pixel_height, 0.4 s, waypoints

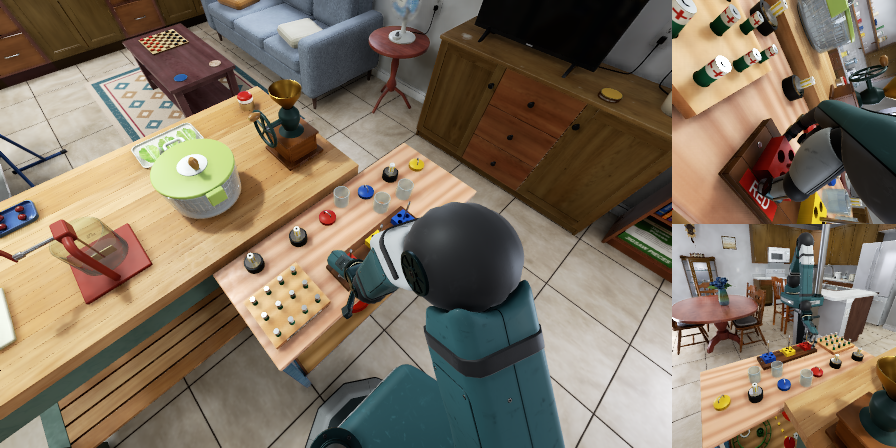R 29 767 344, 23 94 27, -71 -3 71, 36, tips 15 12 124, 16 83 126, 6 43 63. Base. Head 50 57. Camera 805, 0 84 54, 100 0 0

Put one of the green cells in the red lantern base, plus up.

R345261080500500500507t500495500i499503500m500500511 B500500500
